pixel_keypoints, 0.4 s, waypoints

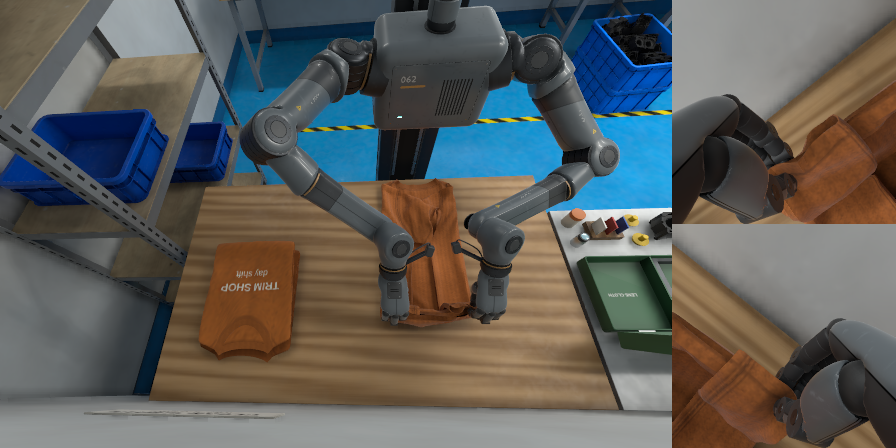R 160 224 810, 7 47 88, -2 88 -47, 0, tips 15 46 120, 25 58 124, 6 60 125, -13 53 121. L 361 214 796, 7 47 88, 3 -88 47, 0, tips 17 -45 120, 25 -60 124, 6 -61 124, -13 -56 121. Base. Camera 957, -8 -48 -87

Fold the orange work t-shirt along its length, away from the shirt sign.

R565577481558593484559604484t507527484i498478490m500487494r500500500 L656573481637589484638600484t505471483i498522490m500512495r500500500 B500500500
